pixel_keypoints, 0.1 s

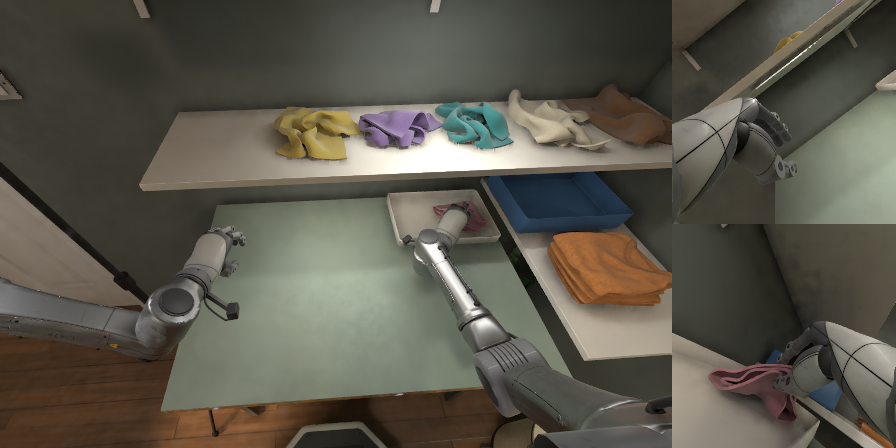R 390 -30 930, 56 -14 82, 35 -85 -39, 8, tips 16 38 135, 26 61 137, 7 62 137, -12 53 131. L -232 67 676, 4 14 99, -7 99 -14, 32, tips 15 -26 134, 25 -75 136, 6 -75 135, -11 -75 131. Base. Camera 1562, 0 -65 -76

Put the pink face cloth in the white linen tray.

R608500506615497504618490509t502518495i497489496m500492496r500499500 L377537500399556501402527500t500500500i500500500m500501500 B500500500
